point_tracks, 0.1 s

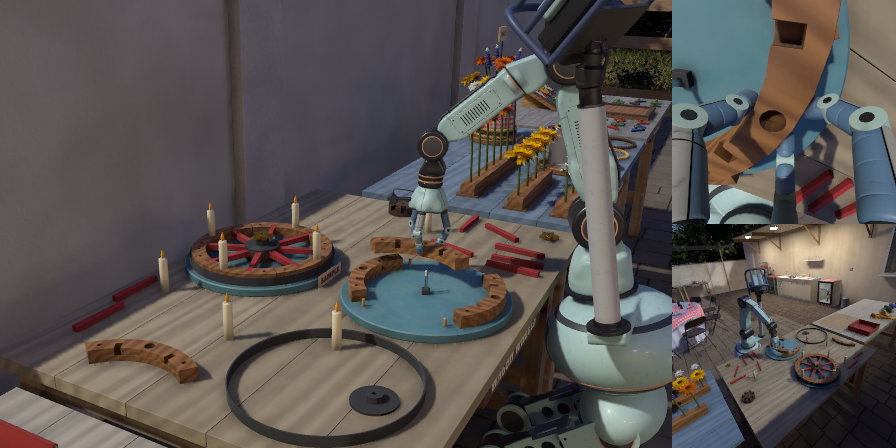R 220 51 1802, -5 96 28, 48 -23 85, 35, tips 0 -32 147, 19 12 144, -18 12 144. Base. Camera 753, 1 -94 -34
0: (428.2, 196.5, 1.768)
1: (419.9, 246.5, 1.778)
2: (428.2, 240.9, 1.825)
3: (0.000, -0.032, 0.147)
4: (0.019, 0.012, 0.144)
5: (-0.018, 0.012, 0.144)
base: (0.000, 0.000, 0.000)

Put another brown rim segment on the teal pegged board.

0: (440.8, 198.1, 1.780)
1: (433.9, 246.8, 1.798)
2: (439.6, 242.7, 1.831)
3: (0.000, -0.011, 0.140)
4: (0.018, -0.001, 0.141)
5: (-0.017, -0.001, 0.141)
